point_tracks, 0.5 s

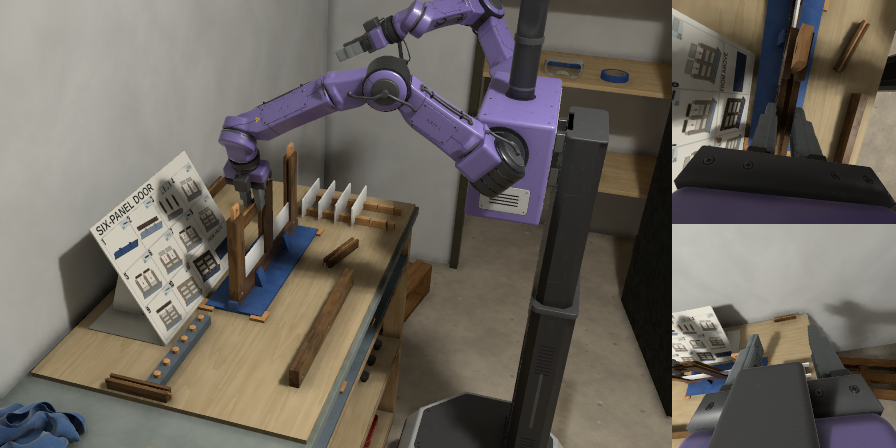R 25 -450 2003, -85 28 45, 29 -46 84, 60. L -190 -50 1790, 7 67 74, 96 16 -24, 21. Base. Camera 1924, 3 -87 -49
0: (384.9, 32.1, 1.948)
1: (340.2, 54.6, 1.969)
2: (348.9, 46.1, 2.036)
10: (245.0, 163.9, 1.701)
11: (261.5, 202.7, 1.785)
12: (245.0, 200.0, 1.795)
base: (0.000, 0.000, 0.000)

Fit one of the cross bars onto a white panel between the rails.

0: (384.9, 32.1, 1.949)
1: (340.1, 54.6, 1.970)
2: (348.8, 46.1, 2.037)
10: (246.1, 199.3, 1.745)
11: (257.8, 234.8, 1.832)
12: (250.0, 233.4, 1.836)
